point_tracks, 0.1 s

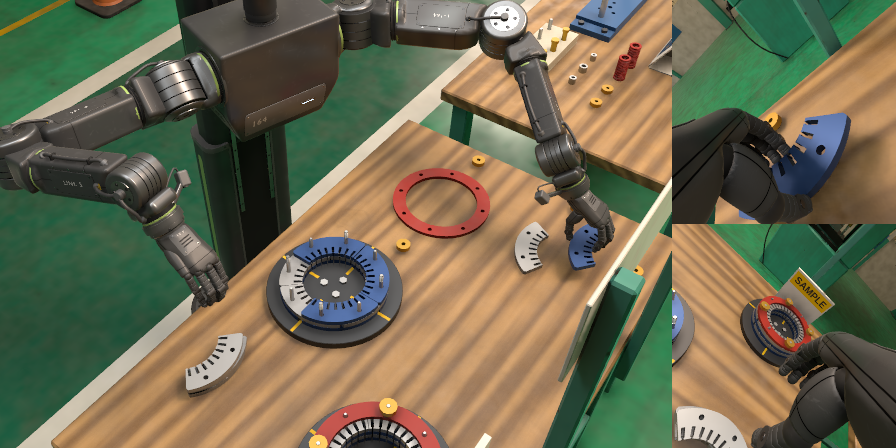R -211 94 1205, 0 69 72, 79 45 -43, 54, tips 13 6 105, 17 73 105, 4 72 106, -11 72 102, -23 75 92. L 502 35 1521, 1 69 72, -85 -38 37, 40, tips 13 -13 105, 18 -66 105, 3 -66 106, -10 -69 102, -23 -70 92. Base. Camera 1172, -1 -69 -72
0: (193.4, 230.6, 1.118)
1: (187.8, 270.5, 1.221)
2: (220.5, 292.5, 1.189)
3: (0.013, 0.006, 0.105)
4: (0.017, 0.073, 0.105)
5: (0.004, 0.072, 0.106)
6: (-0.011, 0.072, 0.102)
7: (-0.023, 0.075, 0.092)
10: (596.6, 197.8, 1.434)
11: (567.7, 234.3, 1.532)
12: (596.6, 245.9, 1.509)
13: (0.013, -0.013, 0.105)
14: (0.018, -0.066, 0.105)
15: (0.003, -0.066, 0.106)
16: (-0.010, -0.069, 0.102)
17: (-0.023, -0.070, 0.092)
base: (0.000, 0.000, 0.000)

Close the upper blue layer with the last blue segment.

0: (192.5, 230.5, 1.118)
1: (187.1, 270.4, 1.221)
2: (219.9, 292.4, 1.189)
3: (0.013, 0.005, 0.105)
5: (0.004, 0.073, 0.106)
6: (-0.011, 0.073, 0.102)
7: (-0.023, 0.074, 0.092)
10: (566.2, 186.3, 1.376)
11: (541.3, 227.4, 1.470)
12: (564.5, 234.4, 1.456)
13: (0.015, -0.039, 0.098)
14: (0.017, -0.050, 0.102)
15: (0.004, -0.056, 0.103)
16: (-0.010, -0.067, 0.102)
